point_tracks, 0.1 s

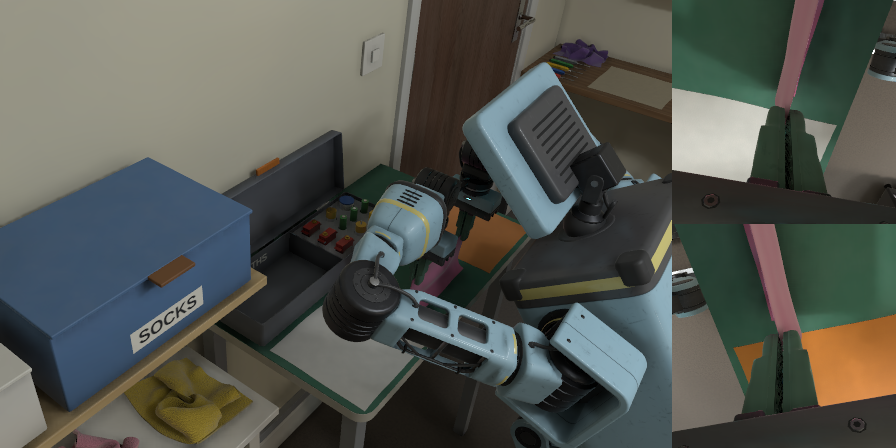R 276 20 1471, -9 79 61, -80 -42 43, 2. L 161 105 1344, -9 79 60, 79 43 -44, 2. Base. Camera 966, 6 -81 -59
0: (473.3, 187.0, 1.399)
1: (466.0, 234.5, 1.467)
2: (457.0, 230.2, 1.476)
10: (426.3, 228.2, 1.272)
11: (420.5, 278.3, 1.339)
12: (411.2, 273.2, 1.349)
base: (0.000, 0.000, 0.000)

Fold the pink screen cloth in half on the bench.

0: (467.6, 189.0, 1.410)
1: (459.5, 235.6, 1.480)
2: (450.4, 230.9, 1.489)
10: (420.5, 230.0, 1.283)
11: (413.9, 279.0, 1.352)
12: (404.3, 273.5, 1.362)
